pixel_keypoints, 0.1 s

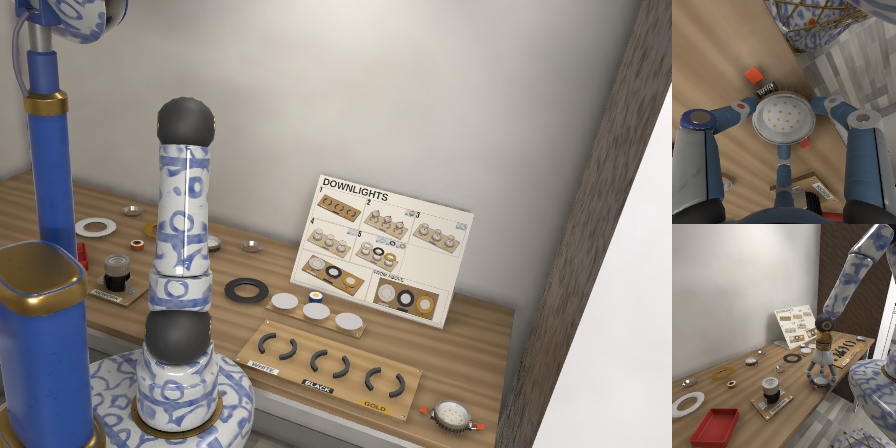R -366 229 1387, -13 88 46, -98 -6 -16, 66, tips 0 -41 146, 36 20 146, -35 21 146. Base. Camera 899, 13 -88 -45

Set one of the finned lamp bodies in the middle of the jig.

R339580498355647498322646499t500515496i480489494m520489494
